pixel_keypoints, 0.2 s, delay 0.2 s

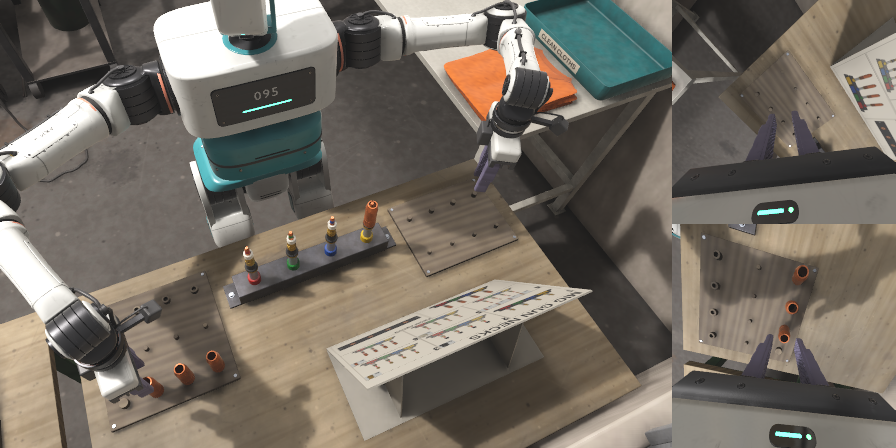R -350 275 856, -3 52 85, 50 75 -44, 40. L 313 -97 1034, -3 52 85, -13 85 -52, 29. Base. Camera 991, 3 -52 -85

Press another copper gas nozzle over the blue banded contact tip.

R292712553308716546318759547 B500500500
